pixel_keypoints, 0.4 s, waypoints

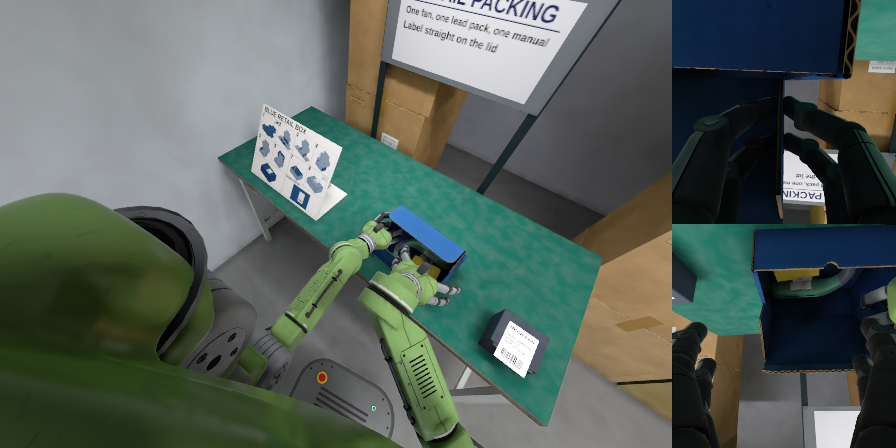R 219 123 608, 54 0 84, -67 -60 43, 126, tips 19 -74 147, 18 74 147, -18 74 147, -18 -74 147. L 200 -8 819, 70 -40 59, -69 -58 43, 0, tips 19 3 145, 18 -9 145, -18 -7 146, -18 4 145. Base. Camera 788, 0 -58 -81

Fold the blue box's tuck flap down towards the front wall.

R580568472615596487565534485t500500500i500500500m500500500r500500500 L537518501556493501561498501t500470478i500542466m500544465r500460467 B500500500
